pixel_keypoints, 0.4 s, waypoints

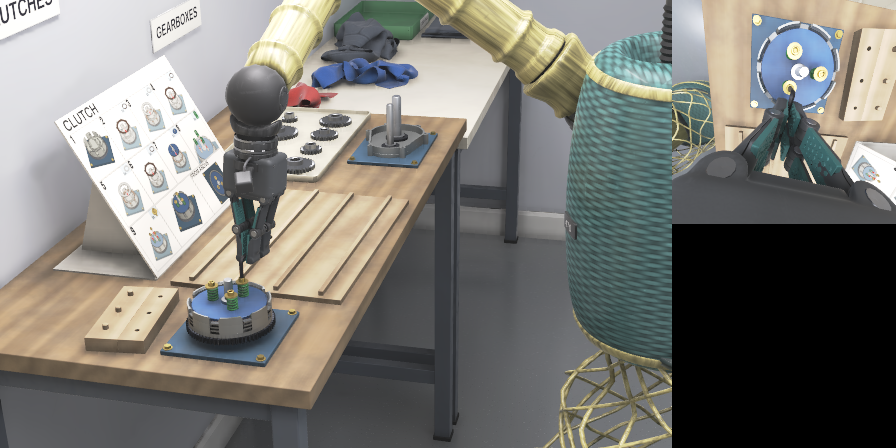R -123 35 1659, -5 93 35, -90 -19 39, 4. Base. Camera 793, -3 -92 -39

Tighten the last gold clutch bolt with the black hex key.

R425421496427539496418533498 B500500500
